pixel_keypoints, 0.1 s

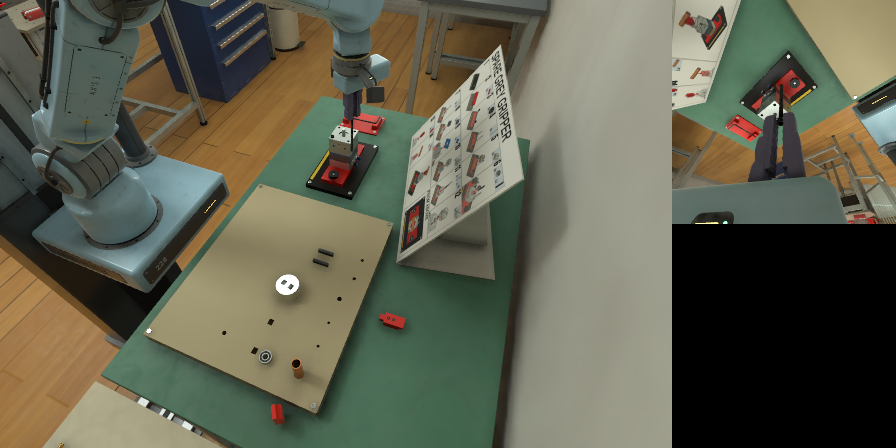R 29 -219 713, 2 64 77, -80 47 -37, 7. Base. Camera 602, -2 -64 -77

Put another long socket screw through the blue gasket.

R518217538519305534513311534 B500500500
